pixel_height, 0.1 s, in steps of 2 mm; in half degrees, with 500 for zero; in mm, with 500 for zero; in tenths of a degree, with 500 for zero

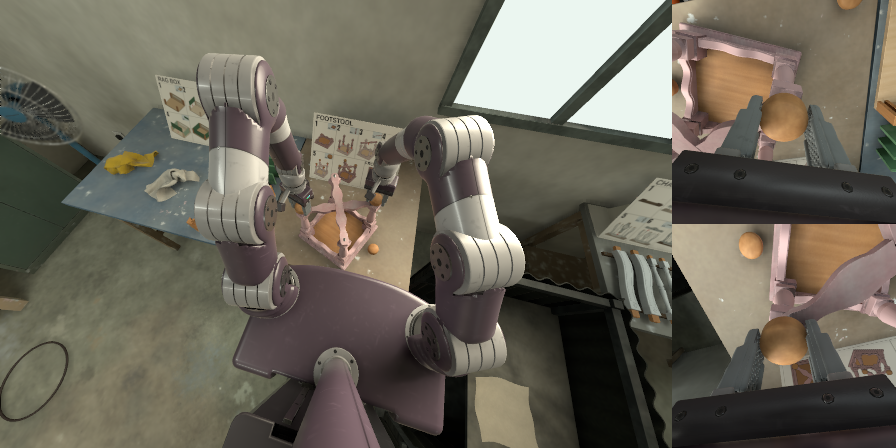R 144 673 439, 0 100 -1, -94 0 35, 44. L -122 673 405, 0 100 0, -81 0 58, 45. Base. Camera 1675, 0 89 45, 100 0 0

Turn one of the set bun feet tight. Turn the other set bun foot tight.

R375198501500556500490 L300206501500555499490 B500500500
